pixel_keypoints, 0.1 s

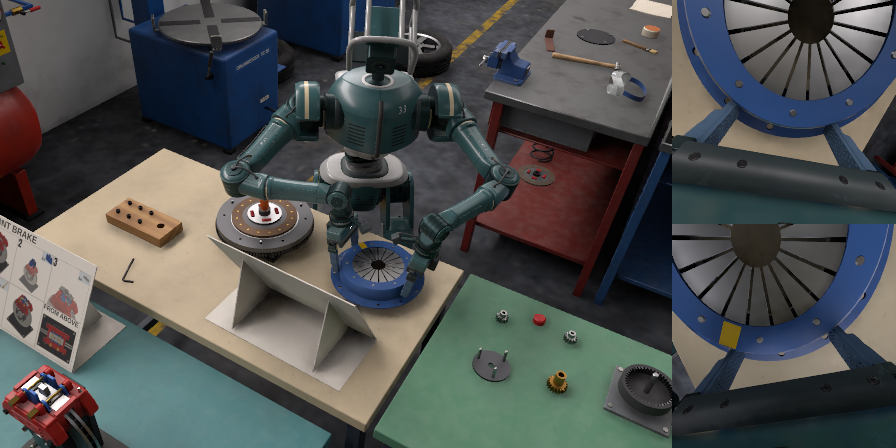R 28 92 1829, 9 81 57, -47 54 -70, 110. L 214 154 1759, -20 69 69, 42 -58 70, 110. Base. Camera 1277, 5 -77 -63

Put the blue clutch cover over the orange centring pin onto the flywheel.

R509484491525519487506554489 L584524496577545497559586496
